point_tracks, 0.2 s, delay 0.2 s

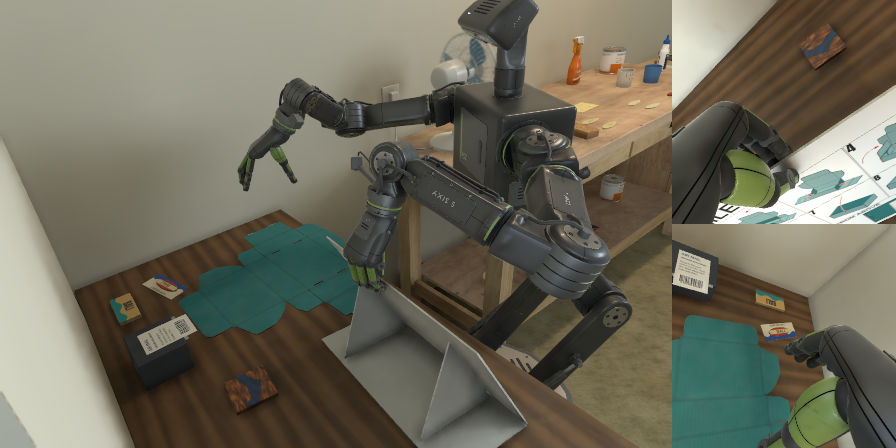R -163 -103 1172, 10 86 49, -99 15 -6, 96, tips 15 -12 123, 21 106 124, 4 106 125, -13 107 122, -28 104 102. L 75 93 879, 36 72 60, 78 -58 23, 0, tips 15 -43 124, 21 -56 126, 4 -57 125, -13 -58 121, -28 -62 109. Base. Camera 778, -10 -87 -49
0: (260.0, 134.7, 1.113)
1: (292.0, 178.0, 1.175)
2: (245.0, 184.6, 1.168)
3: (0.015, -0.012, 0.123)
4: (0.021, 0.106, 0.124)
5: (0.004, 0.106, 0.125)
6: (-0.013, 0.107, 0.122)
7: (-0.028, 0.104, 0.102)
10: (354.2, 227.3, 0.808)
11: (380.0, 270.2, 0.882)
12: (371.8, 276.8, 0.877)
13: (0.015, -0.043, 0.124)
14: (0.021, -0.056, 0.126)
15: (0.004, -0.057, 0.125)
16: (-0.013, -0.058, 0.121)
17: (-0.028, -0.062, 0.109)
base: (0.000, 0.000, 0.000)

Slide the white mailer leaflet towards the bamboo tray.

0: (259.9, 134.6, 1.113)
1: (291.9, 178.0, 1.176)
2: (244.9, 184.6, 1.169)
10: (354.8, 227.4, 0.803)
11: (380.8, 270.5, 0.877)
12: (372.5, 277.2, 0.873)
13: (0.017, -0.057, 0.118)
14: (0.020, -0.045, 0.122)
15: (0.004, -0.054, 0.123)
16: (-0.013, -0.056, 0.120)
